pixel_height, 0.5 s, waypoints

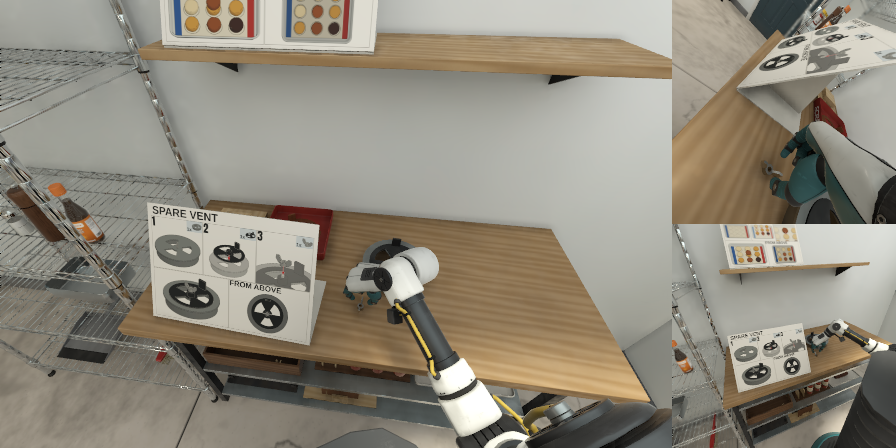R 63 657 423, 5 98 17, -95 0 31, 19, tips 15 23 124, 15 71 126, 6 43 74, -10 40 66, -22 39 60. Base. Camera 703, 0 68 73, 100 0 0

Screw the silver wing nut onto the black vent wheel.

R360304018500501500499t500500500i500500500m500500499r500500499l500500500 B499500500
